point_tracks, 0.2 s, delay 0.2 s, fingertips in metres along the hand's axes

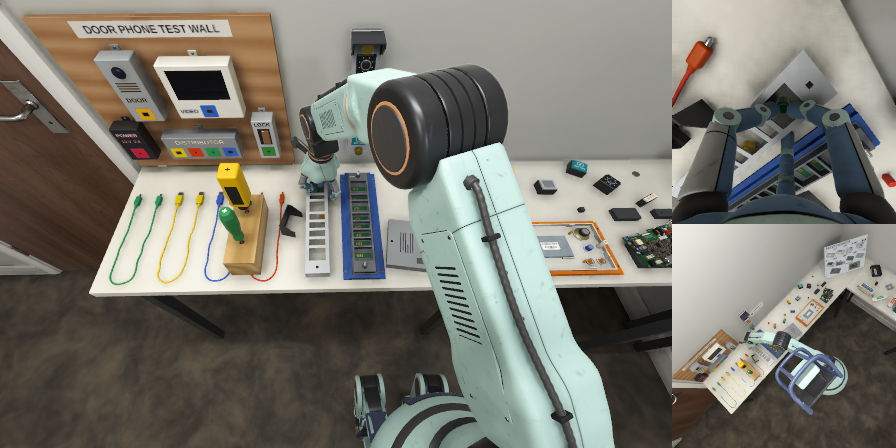R -46 -99 827, -7 42 90, 95 -24 19, 26, tips 0 -15 145, 11 6 145, -27 22 147. Base. Camera 682, 0 -52 -85
0: (319.6, 160.8, 0.718)
1: (310.6, 189.0, 0.822)
2: (326.4, 185.5, 0.831)
3 thumb: (0.000, -0.015, 0.145)
4 index: (0.011, 0.006, 0.145)
5 middle: (-0.027, 0.022, 0.147)
base: (0.000, 0.000, 0.000)

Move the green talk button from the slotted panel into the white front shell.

0: (319.4, 161.7, 0.721)
1: (310.9, 189.7, 0.825)
2: (325.7, 186.4, 0.833)
5 middle: (-0.026, 0.014, 0.145)
